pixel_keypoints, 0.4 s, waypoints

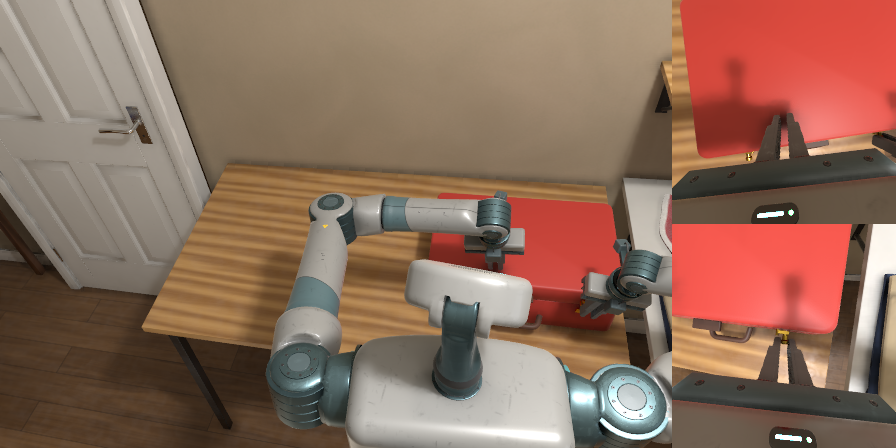R 596 206 1339, 0 44 90, 97 21 -11, 14. L 394 98 1405, 26 42 87, 95 2 -30, 12. Base. Camera 2050, -11 -69 -72

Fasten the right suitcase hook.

R763601503740626502753629502 L655533506662562506652561504 B500500500
